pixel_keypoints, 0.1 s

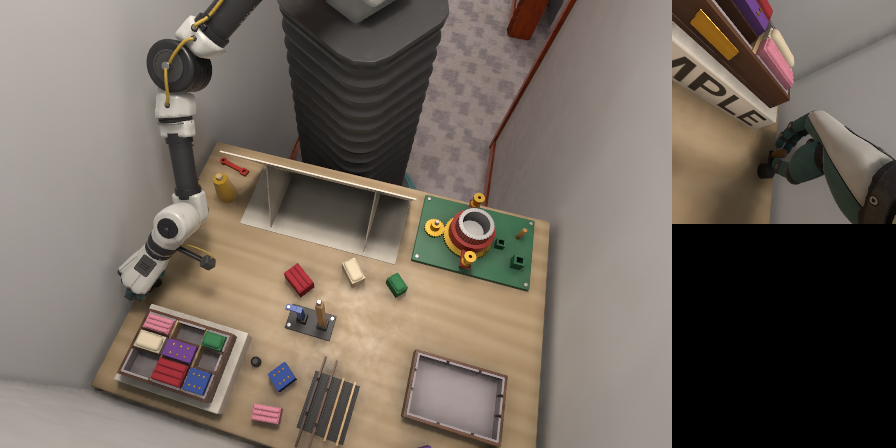R -448 148 946, -39 35 85, -50 70 -51, 14, tips 15 31 124, 23 61 125, 6 60 125, -10 40 66, -21 39 59. Base. Camera 953, -1 -44 -90

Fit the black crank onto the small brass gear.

R310573500315585498307598502t500503500i500496500m500495500r500500500l499500500 B500500500
